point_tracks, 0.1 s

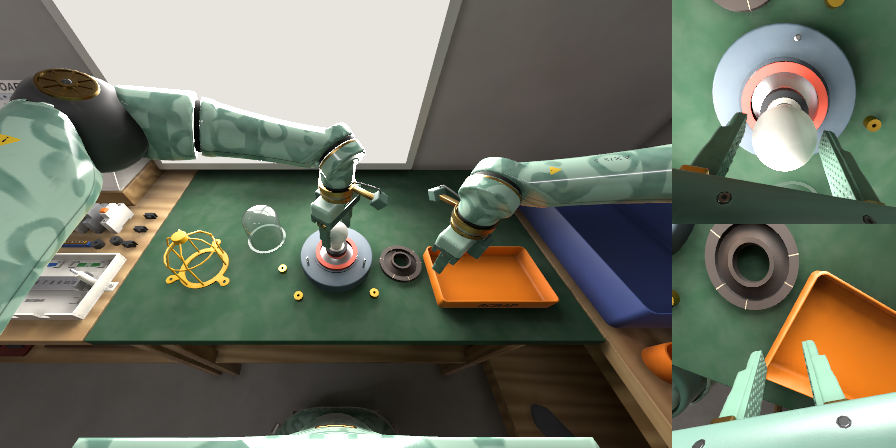R 238 82 493, 1 65 76, 76 -50 41, 35. L 1 20 527, 0 66 75, -59 61 -53, 68. Base. Head 0 49. Camera 525, 0 -66 -75
0: (467.1, 225.4, 0.401)
1: (436.1, 267.6, 0.481)
2: (450.2, 253.4, 0.504)
10: (335.9, 192.5, 0.436)
11: (324.1, 243.6, 0.503)
12: (346.1, 220.0, 0.550)
base: (0.000, 0.000, 0.000)
head: (-0.001, 0.851)

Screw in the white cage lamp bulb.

10: (335.9, 192.2, 0.436)
11: (332.7, 246.3, 0.498)
12: (338.2, 217.5, 0.555)
